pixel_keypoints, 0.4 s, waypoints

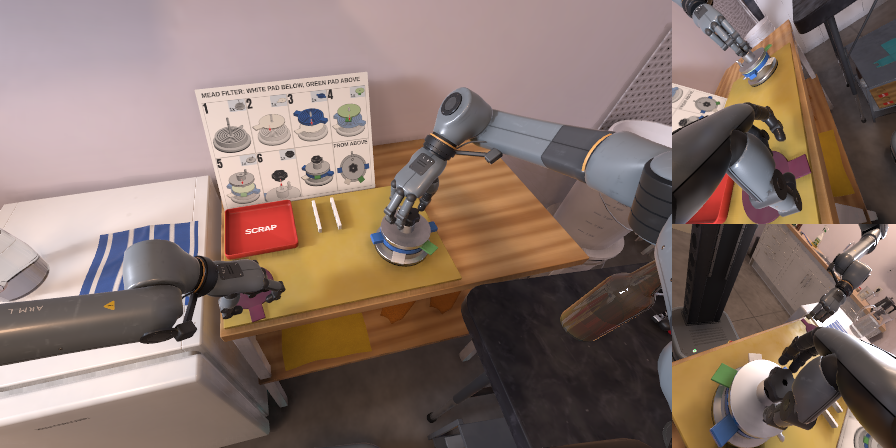R 160 -23 678, -1 65 76, -79 46 -40, 59, tips 17 9 124, 27 84 125, 6 84 125, -13 41 61. L -161 158 619, -1 64 77, -85 40 -34, 27, tips 17 -16 108, 27 -76 109, 6 -44 75, -13 -40 67. Base. Head -5 50. Camera 626, 0 -64 -77

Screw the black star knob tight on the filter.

R584419499570462516576505482t500500500i500500500m500500500r500499505 L405571499406628497431608501t500500499i500500500m500500500r500500499 B500500500 E500499
